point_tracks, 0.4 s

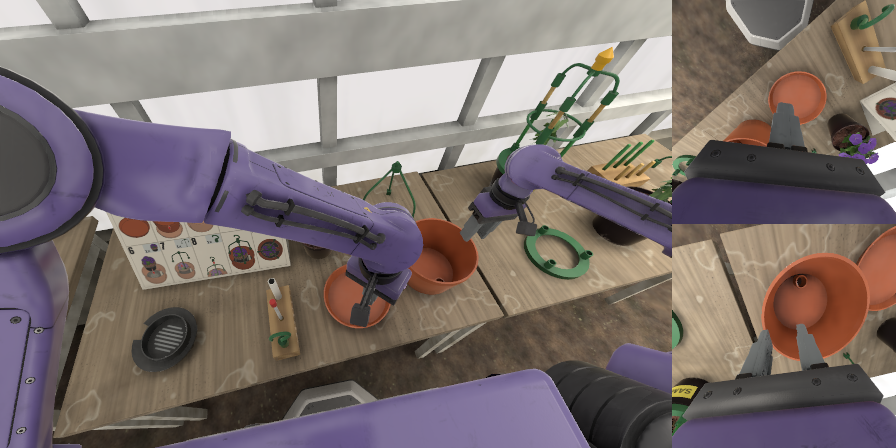R 339 22 669, -11 62 78, -97 12 -23, 36. L 68 139 530, -1 59 81, -82 -46 33, 0. Base. Head -10 54. Camera 742, 0 -59 -81
0: (502.4, 198.4, 0.576)
1: (483.0, 230.5, 0.676)
2: (463.6, 233.3, 0.663)
10: (378.3, 266.2, 0.433)
11: (365.6, 291.7, 0.534)
12: (374.6, 297.3, 0.527)
base: (0.000, 0.000, 0.000)
head: (-0.173, 0.942)

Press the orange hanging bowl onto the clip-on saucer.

0: (505.9, 202.7, 0.614)
1: (486.6, 232.1, 0.715)
2: (468.5, 234.9, 0.702)
10: (387.8, 272.5, 0.436)
11: (373.7, 296.6, 0.537)
12: (382.5, 302.5, 0.530)
